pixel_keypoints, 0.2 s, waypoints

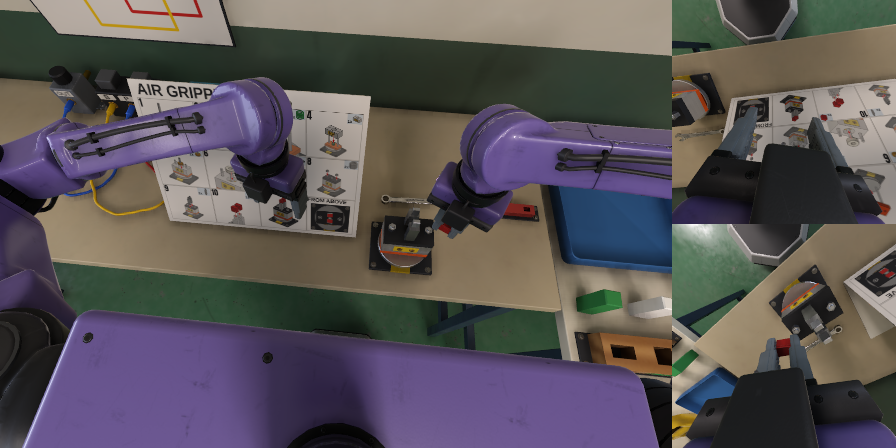R 186 1 549, 1 41 91, -84 -49 23, 18. L -98 -40 571, 0 41 91, -92 -36 16, 70. Base. Head 6 66. Camera 678, 0 -41 -91

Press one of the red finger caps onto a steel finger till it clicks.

R614398455597466470584462459 L430404499420451499466478499 B500500500
